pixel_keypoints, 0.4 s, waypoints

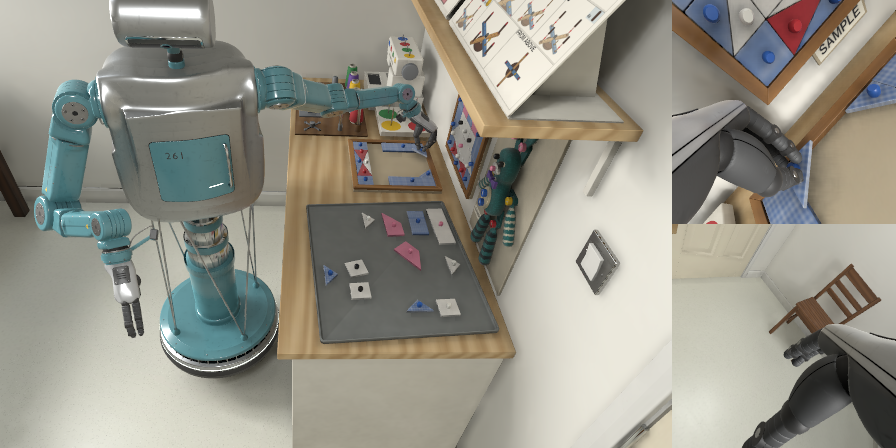R -477 211 1127, -6 74 67, 30 65 -69, 96, tips 15 -12 123, 21 106 124, 4 106 125. L 322 -288 1746, -6 74 67, -99 -12 4, 5, tips 15 -35 124, 25 -53 126, 6 -57 126. Base. Camera 986, 6 -74 -67

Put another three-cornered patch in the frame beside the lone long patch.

R290580500 L591346507583388506586389506t500494498i499502499m500503499 B500500500
